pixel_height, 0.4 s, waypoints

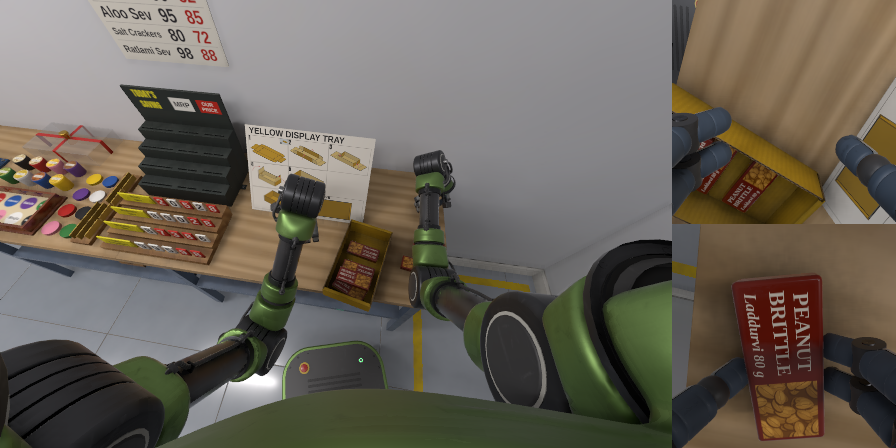R 339 737 527, 0 100 0, -98 0 -18, 40, tips 0 -28 145, 12 29 146, -12 29 147. L -75 602 366, 0 100 0, -17 0 99, 64, tips 0 41 145, 12 -40 147, -12 -40 146. Base. Camera 769, 0 85 53, 100 0 0

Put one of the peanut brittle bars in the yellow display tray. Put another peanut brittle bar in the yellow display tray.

R429196118501488500485t500512497i500490498m500489498 L309225167500500500501t500500500i500499500m500499500 B500500500
